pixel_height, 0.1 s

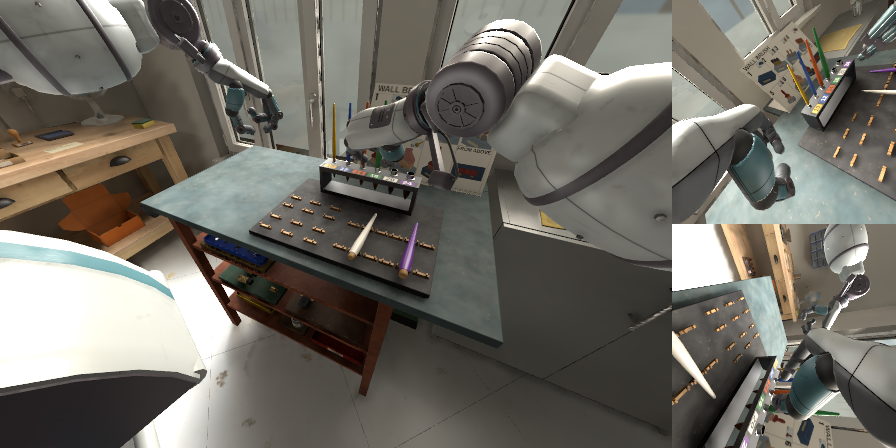R 82 200 456, 20 71 68, -93 -8 36, 14, tips 22 34 153, 23 82 155, 8 54 93. L -206 201 621, 0 100 -1, -83 -1 -56, 9, tips 24 -37 133, 27 -78 135, 9 -54 93. Camera 389, 0 64 77, 100 0 0

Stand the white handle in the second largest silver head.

R370176160474502511501t500500500i500500500m500500500 L259132188500500500501t500500500i500500500m500500500
